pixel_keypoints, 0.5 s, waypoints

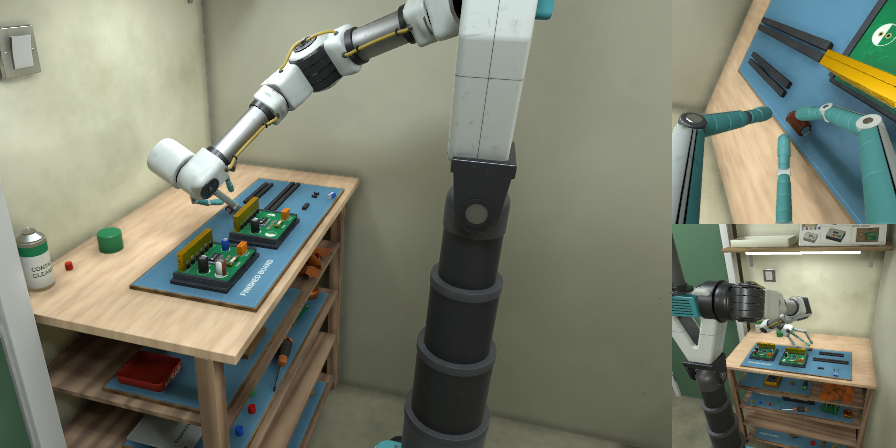R -269 -65 1348, 19 20 96, -17 97 -16, 30, tips 0 -22 199, 18 11 199, -18 11 199. Base. Camera 567, 3 -91 -42

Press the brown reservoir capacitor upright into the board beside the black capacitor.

R374440503395445504391478501t500499500i501501500m499501500 B500500501
